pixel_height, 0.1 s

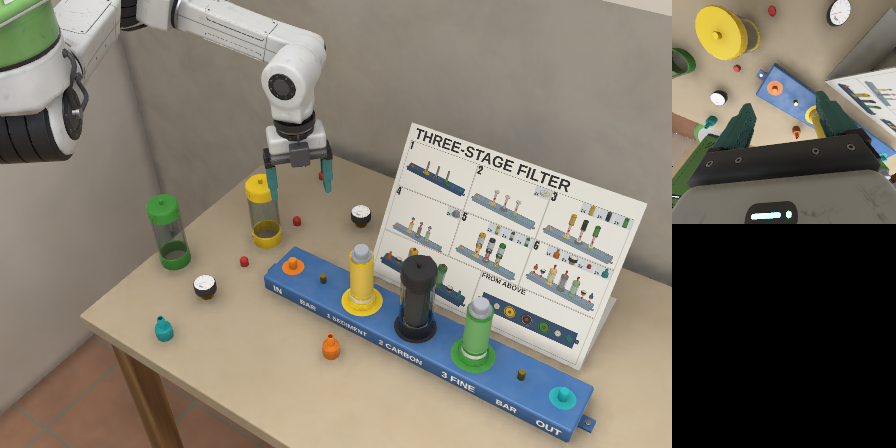R -88 801 974, 0 100 -1, 98 0 19, 84. Base. Camera 1002, -2 68 74, 100 3 0

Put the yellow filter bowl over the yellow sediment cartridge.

R282178194501463501500 B500500500
